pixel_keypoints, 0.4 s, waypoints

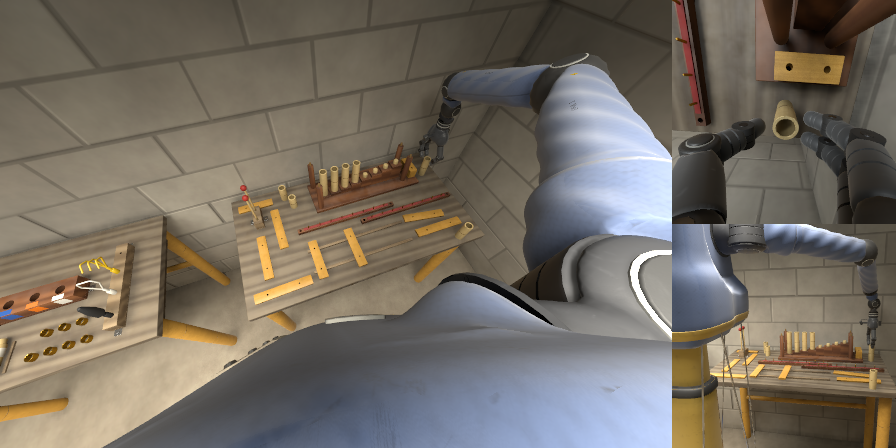R 474 -342 1148, 0 52 85, -34 -80 49, 48, tips 0 -36 176, 15 35 178, -15 35 178. Base. Head -16 58. Camera 924, 0 -52 -85

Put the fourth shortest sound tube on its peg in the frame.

R599373509593407512587397505t500500500i500499500m500500500 B500500500
